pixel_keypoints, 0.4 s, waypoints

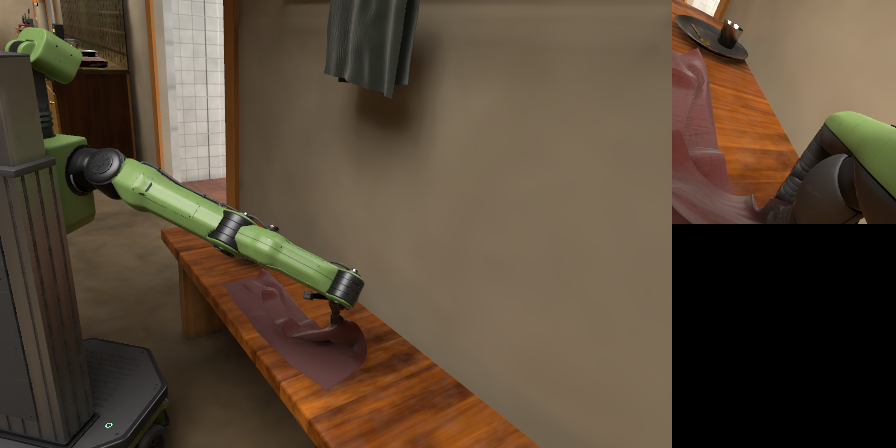R 1 242 1231, -8 82 57, 10 -56 82, 0, tips 15 38 125, 17 52 126, 7 45 62, -10 44 55. Camera 796, 7 -93 -37

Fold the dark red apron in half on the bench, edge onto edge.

R483613460492669463490659464t501515496i502488495m500500501r500500500
